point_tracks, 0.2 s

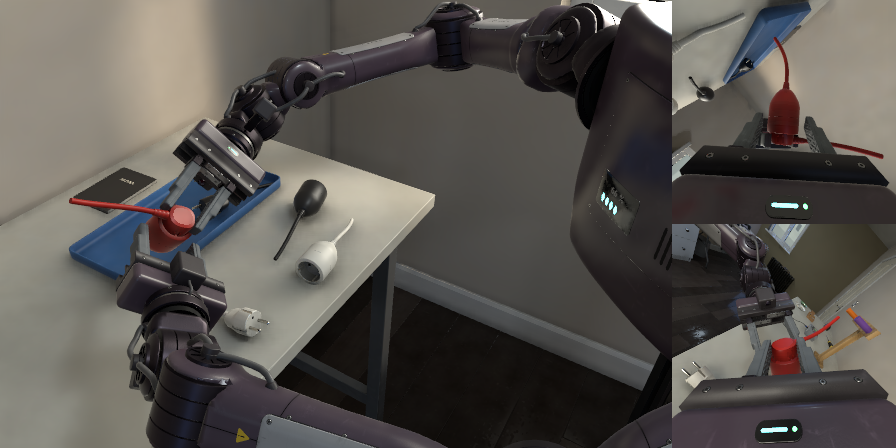R -189 -14 742, -35 71 -61, -71 -63 -33, 35. L -209 26 739, -28 -54 79, -77 -37 -53, 59. Camera 618, 0 -81 -59
0: (227.7, 151.0, 0.816)
1: (201.1, 226.0, 0.751)
2: (166.1, 197.9, 0.733)
10: (173.1, 306.8, 0.644)
11: (136.6, 232.4, 0.718)
12: (195.0, 254.9, 0.760)

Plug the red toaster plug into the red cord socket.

0: (227.1, 151.6, 0.820)
1: (189.3, 218.3, 0.752)
2: (176.7, 208.2, 0.745)
10: (174.1, 316.0, 0.633)
11: (137.2, 239.3, 0.707)
12: (196.4, 261.8, 0.749)
